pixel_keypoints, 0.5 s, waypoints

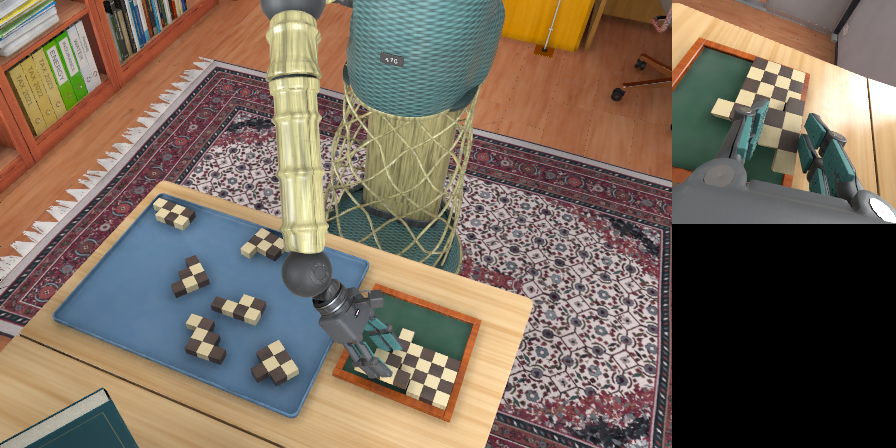R 86 246 1109, 59 71 39, -39 67 -63, 50. Camera 1057, 2 -67 -74

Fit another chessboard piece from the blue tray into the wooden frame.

R508638510550680507539719512
